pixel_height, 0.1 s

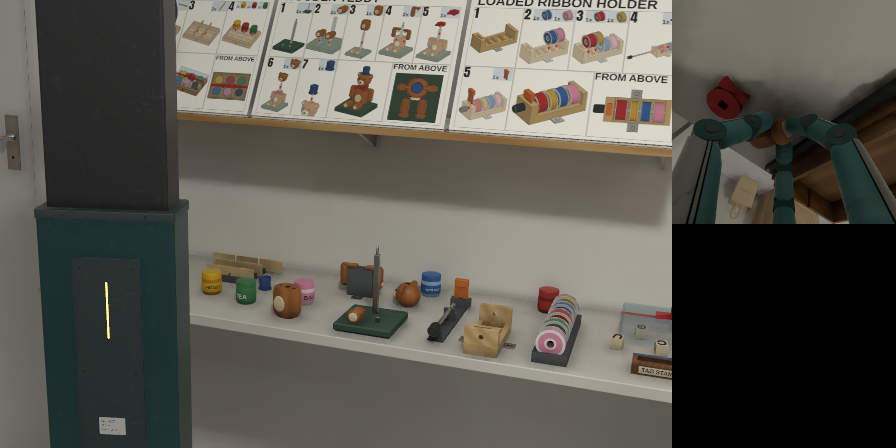R -455 606 2060, -14 98 12, -18 10 -98, 20, tips 0 -22 152, 10 6 152, -18 11 152. Base. Camera 641, 1 24 97, 100 -2 0

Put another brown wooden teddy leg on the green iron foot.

R139249046500500500485t500504498i495498497m506497498 B500500500
